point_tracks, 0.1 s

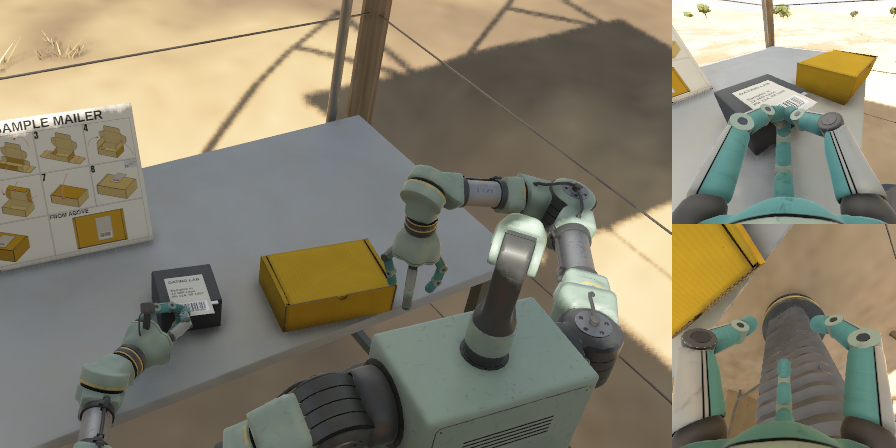R 144 128 1739, -8 80 60, 75 44 -49, 67, tips 0 -42 146, 36 21 147, -36 21 147. L -293 170 1687, 42 -43 80, 85 -10 -51, 0, tips 0 7 145, 6 -2 145, -6 -4 146. Base. Camera 1291, 12 -78 -62
0: (416.9, 240.2, 1.668)
1: (391.2, 278.2, 1.760)
2: (426.7, 299.4, 1.718)
3: (0.000, -0.042, 0.146)
4: (0.036, 0.021, 0.147)
5: (-0.036, 0.021, 0.147)
10: (142.4, 347.2, 1.592)
11: (184.2, 312.5, 1.682)
12: (176.1, 313.1, 1.693)
13: (0.000, 0.007, 0.145)
14: (0.006, -0.002, 0.145)
15: (-0.006, -0.004, 0.146)
base: (0.000, 0.000, 0.000)

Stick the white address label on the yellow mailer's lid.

0: (417.0, 240.5, 1.665)
1: (391.1, 278.3, 1.758)
2: (426.8, 299.8, 1.715)
3: (0.000, -0.041, 0.146)
10: (137.1, 345.7, 1.555)
11: (180.6, 310.3, 1.645)
12: (171.5, 310.9, 1.656)
13: (0.000, -0.003, 0.139)
14: (-0.009, 0.005, 0.135)
15: (0.010, 0.006, 0.135)
base: (0.000, 0.000, 0.001)
